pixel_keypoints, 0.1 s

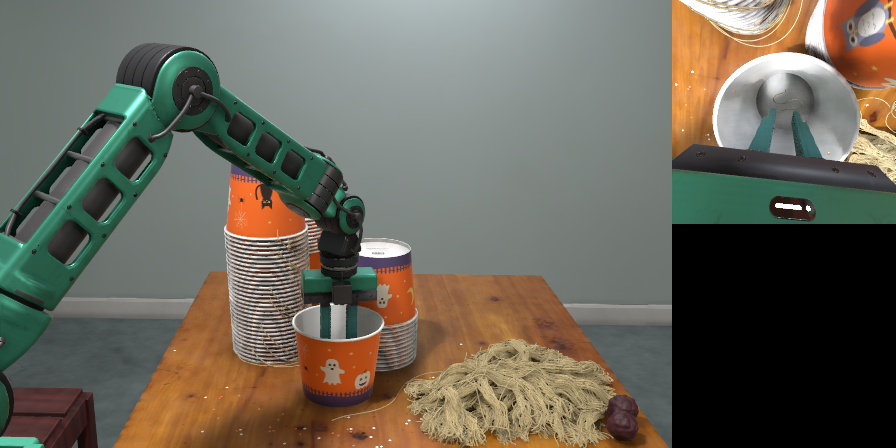R 4 244 1328, -1 96 27, 99 -3 15, 30. Camera 663, 1 -96 -27

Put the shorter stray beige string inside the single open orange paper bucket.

R502607500488700500515698500
